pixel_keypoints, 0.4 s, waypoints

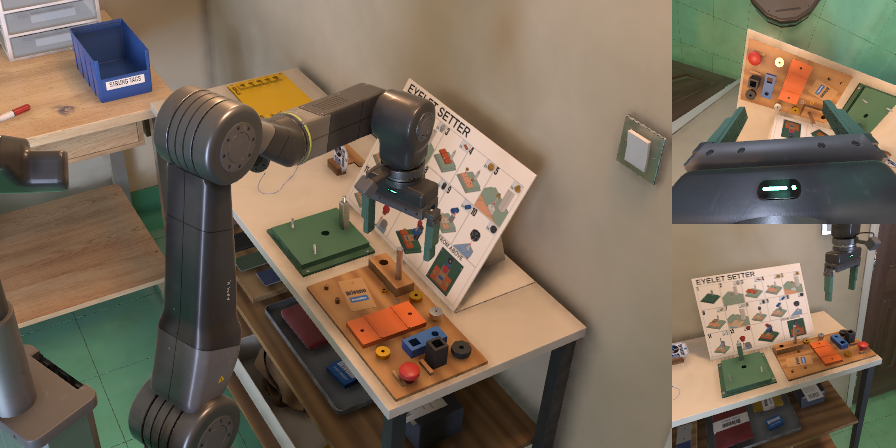R 103 24 1480, 0 81 59, -79 -37 50, 110. Base. Camera 1136, 0 -81 -59

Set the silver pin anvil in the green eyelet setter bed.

R565429499594542500530498500 B508513500
